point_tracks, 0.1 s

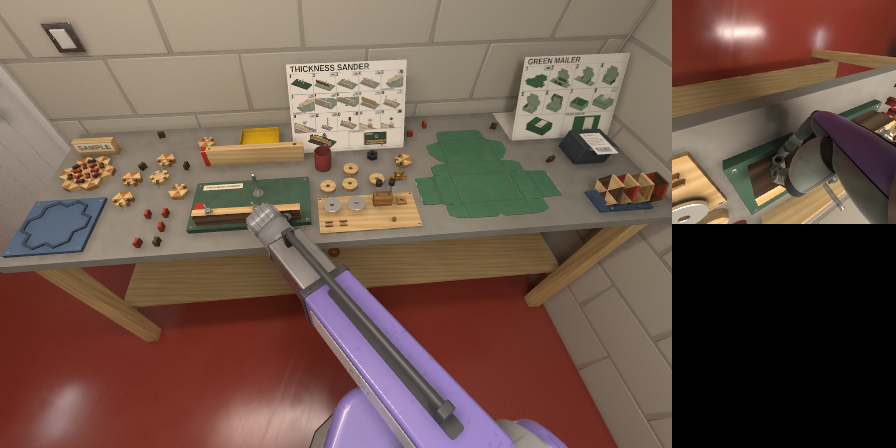R -154 -14 935, 38 -37 85, -70 48 52, 0, tips 15 34 122, 16 61 122, 7 32 74, -8 28 67, -16 30 58. Base. Camera 780, 0 -60 -80
0: (260.6, 234.1, 0.833)
1: (285.8, 216.6, 0.930)
2: (281.7, 219.9, 0.941)
3: (0.015, 0.034, 0.122)
4: (0.016, 0.061, 0.122)
5: (0.007, 0.032, 0.074)
6: (-0.008, 0.028, 0.067)
7: (-0.016, 0.030, 0.058)
base: (0.000, 0.000, 0.000)

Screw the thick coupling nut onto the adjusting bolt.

0: (256.2, 238.5, 0.847)
1: (284.6, 216.2, 0.928)
2: (282.4, 220.1, 0.941)
3: (0.016, 0.037, 0.121)
4: (0.016, 0.060, 0.122)
5: (0.007, 0.033, 0.075)
6: (-0.008, 0.029, 0.066)
7: (-0.016, 0.031, 0.061)
